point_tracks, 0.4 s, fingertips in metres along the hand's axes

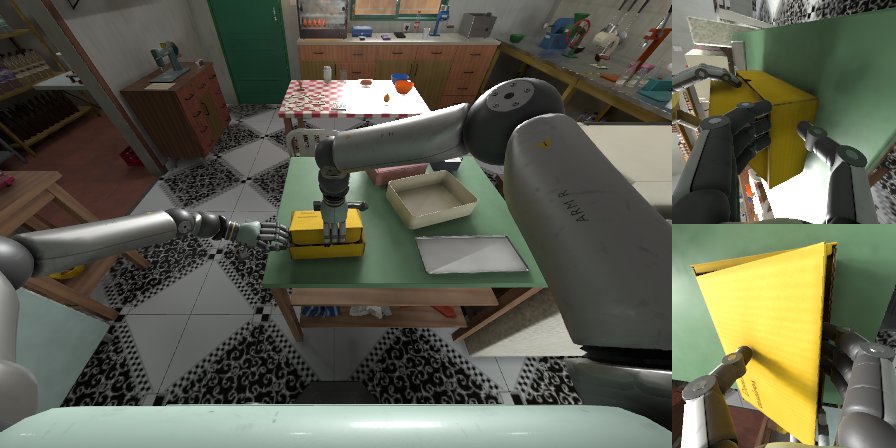R -7 7 729, -1 51 86, 4 86 -51, 76, tips 0 -47 145, 23 47 146, 0 47 146, -23 48 147. L -170 63 736, 87 26 42, -49 59 64, 29, tips 0 24 145, 23 -22 147, 0 -22 146, -23 -22 146. Base. Head 0 49. Camera 661, 0 -66 -75
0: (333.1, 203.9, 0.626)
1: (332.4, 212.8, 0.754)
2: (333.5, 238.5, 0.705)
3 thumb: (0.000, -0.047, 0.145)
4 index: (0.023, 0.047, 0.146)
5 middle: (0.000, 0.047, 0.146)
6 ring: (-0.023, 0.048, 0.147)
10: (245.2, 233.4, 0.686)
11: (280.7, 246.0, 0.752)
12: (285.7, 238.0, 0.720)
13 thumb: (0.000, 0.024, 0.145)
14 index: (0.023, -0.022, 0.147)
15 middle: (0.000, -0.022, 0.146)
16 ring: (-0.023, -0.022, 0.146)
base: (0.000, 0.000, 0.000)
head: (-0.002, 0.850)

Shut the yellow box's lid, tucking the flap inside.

0: (332.3, 201.5, 0.637)
1: (332.0, 214.4, 0.762)
2: (333.3, 238.6, 0.704)
4 index: (0.023, 0.048, 0.146)
5 middle: (0.000, 0.049, 0.146)
6 ring: (-0.023, 0.049, 0.147)
10: (245.9, 234.7, 0.690)
11: (281.6, 246.5, 0.752)
12: (285.2, 240.9, 0.730)
14 index: (0.023, -0.017, 0.145)
15 middle: (0.000, -0.015, 0.145)
16 ring: (-0.023, -0.017, 0.145)
head: (0.000, 0.849)
